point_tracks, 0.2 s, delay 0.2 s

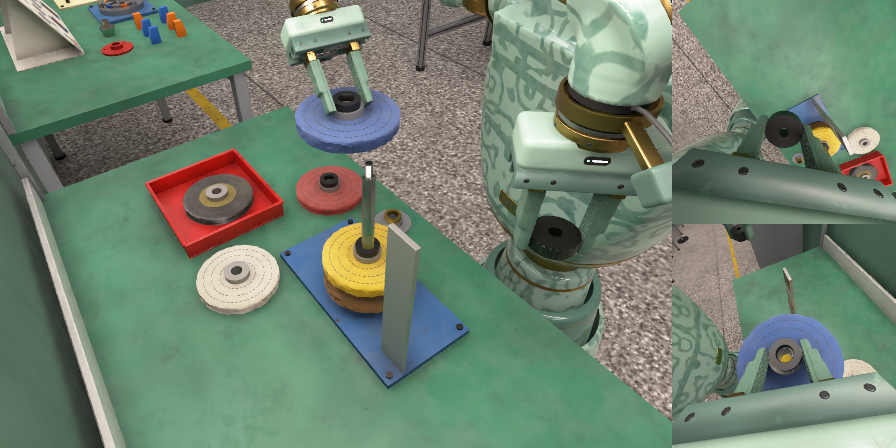R 16 -171 655, 32 95 -1, -91 31 -28, 45. L 207 12 449, 5 71 70, -99 -8 14, 45. Base. Camera 675, -4 -72 -70
0: (318.4, 18.5, 0.656)
1: (367.3, 94.4, 0.664)
2: (325.0, 105.6, 0.646)
10: (595.0, 127.2, 0.365)
11: (516.7, 232.3, 0.454)
12: (588.8, 237.9, 0.444)
base: (0.000, 0.000, 0.000)

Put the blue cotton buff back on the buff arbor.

0: (332.8, 44.6, 0.610)
1: (386.4, 123.8, 0.620)
2: (350.6, 136.5, 0.601)
10: (595.5, 126.8, 0.365)
11: (522.4, 232.4, 0.453)
12: (583.4, 237.2, 0.445)
